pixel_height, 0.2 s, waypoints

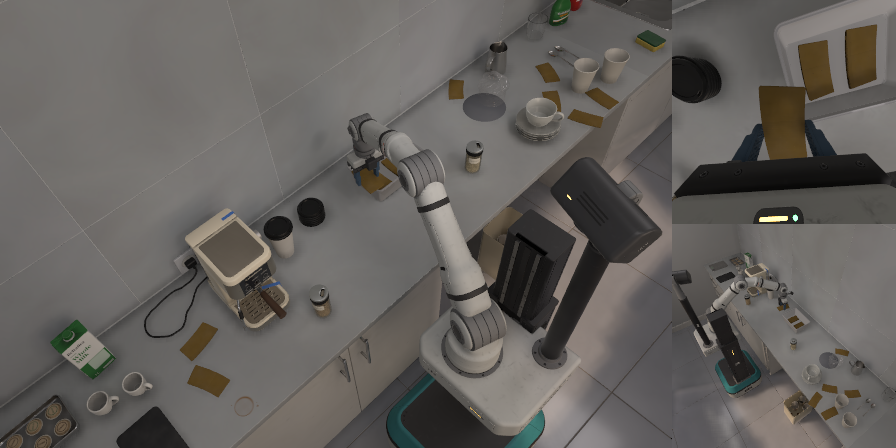R -43 1386 1224, 0 100 -1, 86 0 50, 58. Base. Camera 1534, -8 80 60, 99 11 0

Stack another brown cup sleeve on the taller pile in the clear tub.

R371167127501487500490 B500500500
